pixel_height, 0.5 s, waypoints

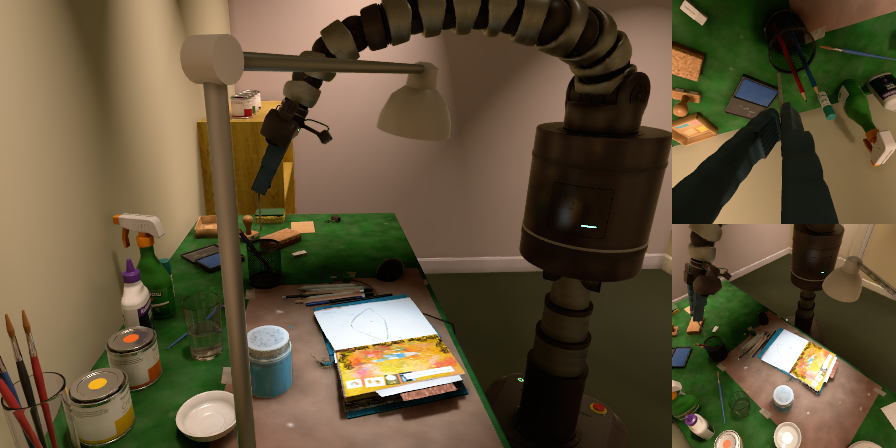R -180 293 1055, -43 90 -5, -4 -7 -100, 4. Camera 523, 0 34 94, 100 0 0

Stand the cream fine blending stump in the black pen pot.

R263205185500500500496
